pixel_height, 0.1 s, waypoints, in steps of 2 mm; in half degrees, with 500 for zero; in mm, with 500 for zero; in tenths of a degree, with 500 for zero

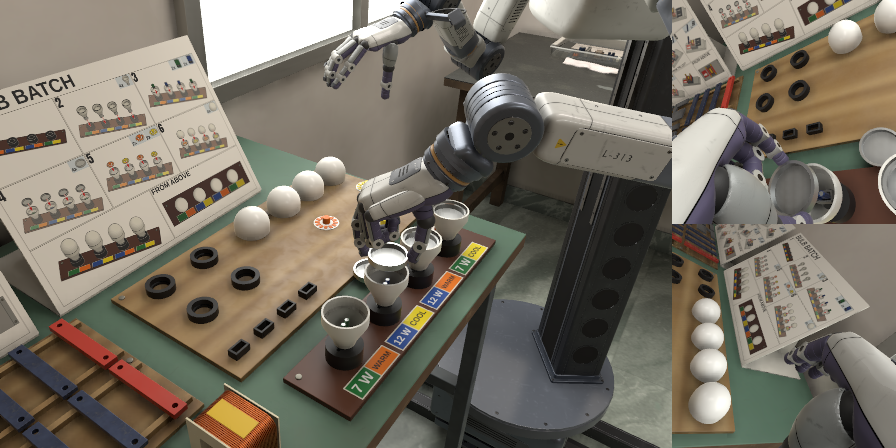R 52 371 1031, -30 94 -15, -84 -34 -43, 96, tips 15 -12 123, 21 106 124, 4 106 125, -13 107 122, -28 104 102. L 71 419 580, -1 100 0, 98 1 -18, 31, tips 15 -14 124, 15 -75 125, 6 -45 65, -10 -42 58, -21 -41 52. Base. Camera 1358, 1 55 84, 100 -1 0

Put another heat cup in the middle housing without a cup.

R360086494t500500500 L385256463500500500485t501493500i501507499m500500500r500500500l500500500 B500500500
